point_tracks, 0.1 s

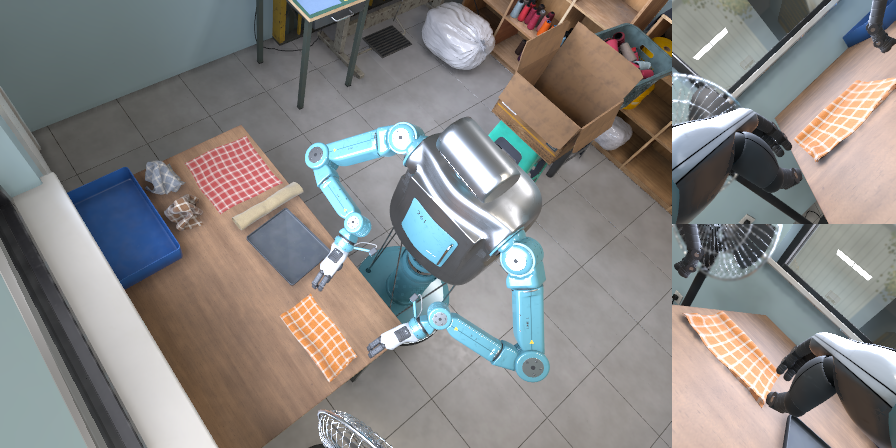R -39 190 1522, -31 69 65, -56 42 -71, 30, tips 15 25 124, 21 69 125, 4 69 125. L 125 377 1444, -44 55 71, 76 -19 62, 30, tips 15 -24 124, 22 -69 125, 4 -70 125. Base. Camera 1505, 13 -48 -87
0: (334.4, 258.4, 1.443)
1: (327.2, 278.5, 1.539)
2: (318.3, 286.4, 1.504)
3: (0.015, 0.025, 0.124)
4: (0.021, 0.069, 0.125)
5: (0.004, 0.069, 0.125)
10: (397.0, 331.8, 1.358)
11: (381.7, 344.0, 1.459)
12: (370.1, 349.8, 1.428)
13: (0.015, -0.024, 0.124)
14: (0.022, -0.069, 0.125)
15: (0.004, -0.070, 0.125)
base: (0.000, 0.000, 0.000)

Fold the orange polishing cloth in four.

0: (333.1, 258.8, 1.426)
1: (327.4, 277.1, 1.527)
2: (319.5, 286.9, 1.493)
10: (400.4, 336.2, 1.339)
11: (386.7, 347.6, 1.443)
12: (374.1, 353.1, 1.415)
13: (0.015, -0.025, 0.124)
14: (0.021, -0.068, 0.125)
15: (0.004, -0.069, 0.125)
